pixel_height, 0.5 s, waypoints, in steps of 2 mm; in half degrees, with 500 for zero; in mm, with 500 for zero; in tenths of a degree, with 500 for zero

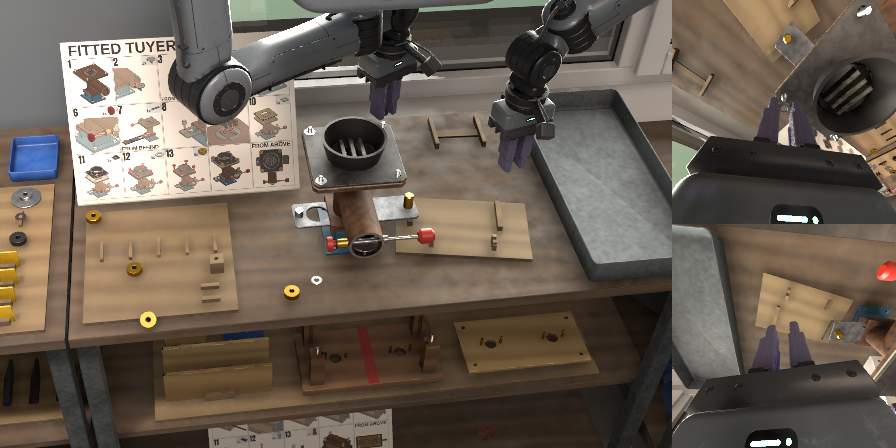R 345 1077 1291, 0 100 0, -91 0 -41, 18. L 125 1050 1392, 0 100 0, -78 0 -62, 18. Base. Camera 2075, 3 69 72, 100 -4 0

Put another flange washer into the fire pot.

R511159499 L383114506500500500494 B500500500
